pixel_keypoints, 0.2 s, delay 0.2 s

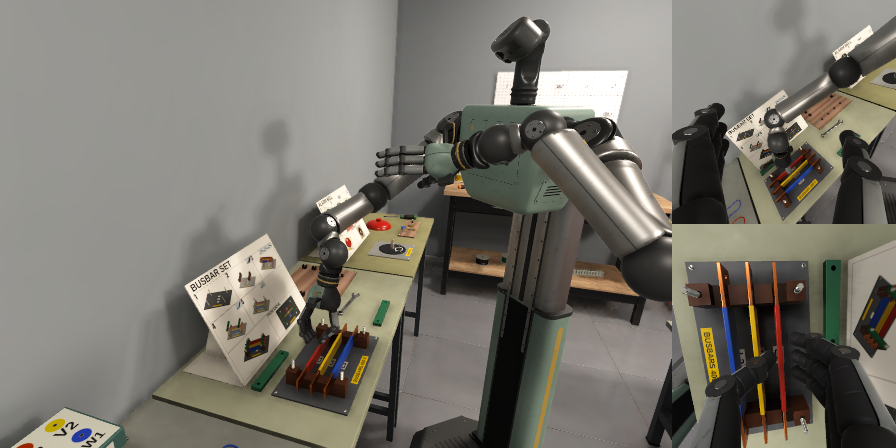R -55 304 1051, -21 97 12, -94 -24 25, 15, tips 0 -18 145, 23 14 146, 0 15 147, -23 14 147. L 159 -117 913, -66 15 74, 75 25 61, 126, tips 0 76 145, 23 -74 147, 0 -74 147, -23 -74 147. Base. Camera 1548, 1 -95 -31

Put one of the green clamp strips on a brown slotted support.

R497581523500644533479641518t500489500i500512500m500512499r500512500 L610404500 B500500500
